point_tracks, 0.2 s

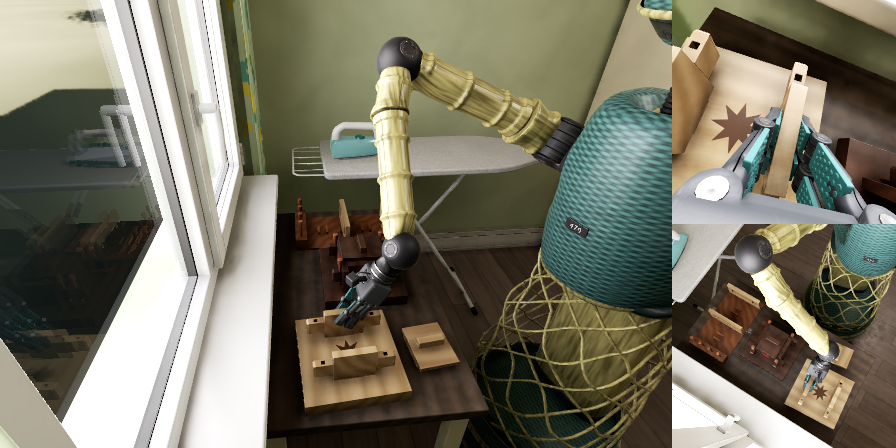R 24 231 962, -53 75 40, -17 -55 82, 18. Camera 1557, 1 -83 -55
0: (372.0, 282.5, 0.914)
1: (346.0, 321.1, 0.947)
2: (343.1, 309.9, 0.977)

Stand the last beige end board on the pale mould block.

0: (372.1, 283.1, 0.915)
1: (347.2, 325.9, 0.936)
2: (342.3, 306.5, 0.989)
